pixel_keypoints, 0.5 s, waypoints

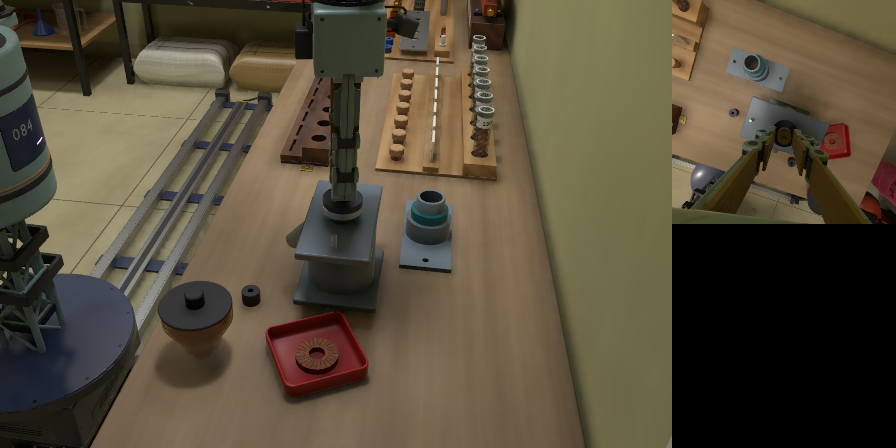R 9 -66 891, -1 82 57, 6 57 -82, 34. Camera 637, 1 -82 -57

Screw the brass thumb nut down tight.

R508303500491417491521436509
